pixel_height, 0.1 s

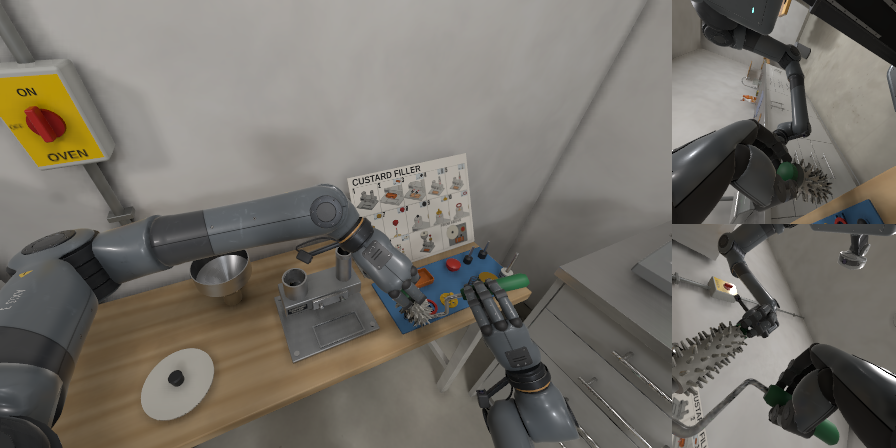R 264 442 327, -14 -15 98, -48 -85 -20, 19, tips 17 25 123, 25 60 125, 6 60 125, -14 61 121. L 123 435 326, 49 84 23, -55 10 83, 22, tips 17 -28 123, 25 -67 124, 6 -67 124, -14 -43 56. Base. Camera 670, 0 64 77, 100 0 0

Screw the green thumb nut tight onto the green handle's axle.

R475292228500500501485t505534487i499483494m500490495r499496498 L400290236526548510485t501488497i500507498m500505499r500500500 B500500500
